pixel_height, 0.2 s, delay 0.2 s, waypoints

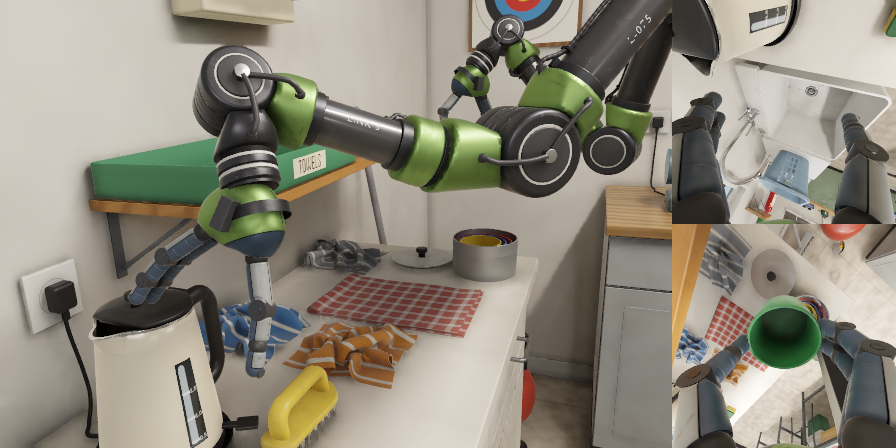R 294 146 1302, -13 99 5, 96 11 26, 72, tips 0 -45 145, 12 44 147, -12 44 147. L -149 232 500, -45 88 -16, 82 33 -47, 126, tips 0 75 145, 12 -74 147, -12 -74 147. Base. Camera 482, -1 26 96, 100 5 0

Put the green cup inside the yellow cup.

R473167256497500495485t500516498i500486499m500485499 L198323250500500500500 B500500499
